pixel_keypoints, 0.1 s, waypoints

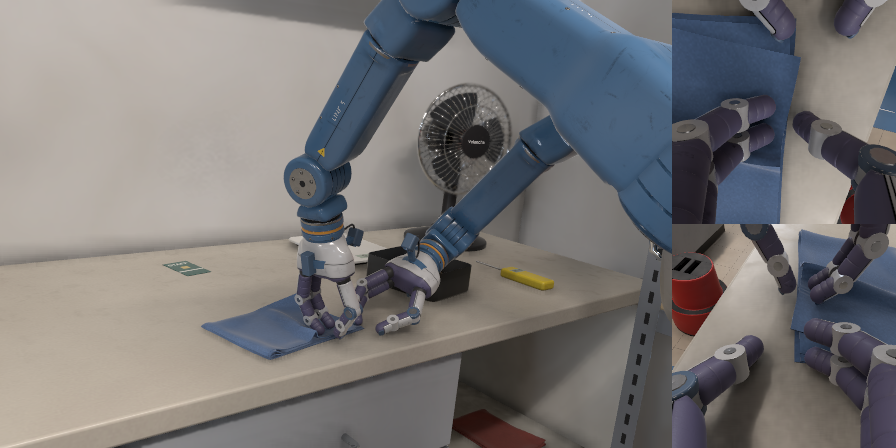R 55 148 1011, -63 56 -53, -77 -35 54, 29, tips 0 -24 146, 12 22 147, -12 23 146. L -7 150 963, 8 92 39, 75 20 -63, 12, tips 0 15 145, 12 -14 147, -12 -14 147. Camera 372, 8 -97 -21

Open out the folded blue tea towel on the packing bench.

R578574500546652502523634500t500500500i500500500m500500500 L480544484495658486481649483t500500500i500499500m500499501
